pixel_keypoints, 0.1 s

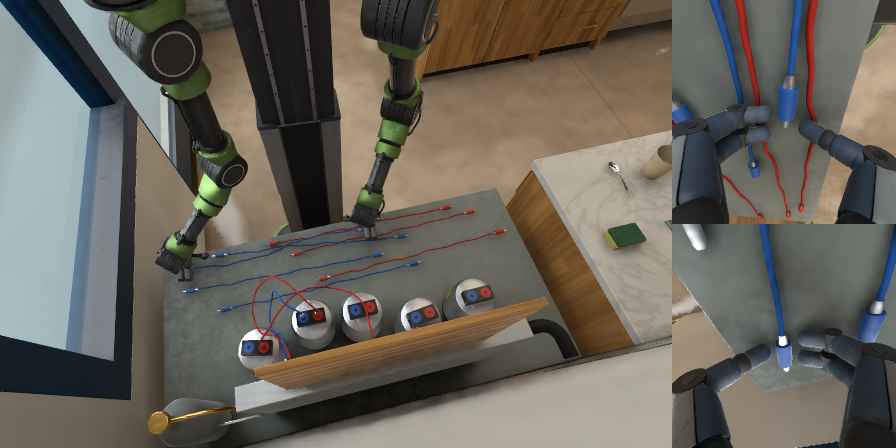R -530 163 1338, -15 53 84, 11 85 -52, 26, tips 0 -22 129, 12 21 130, -12 21 131. L 134 21 1388, 21 49 84, -5 -86 51, 26, tips 0 23 129, 12 -20 130, -12 -20 131. Base. Camera 1250, -3 -46 -89

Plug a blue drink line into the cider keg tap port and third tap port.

R347543501354556503353578499t500499502i500500500m500500500 L524482501528498503530518499t500501502i500500500m500500500 B500500500
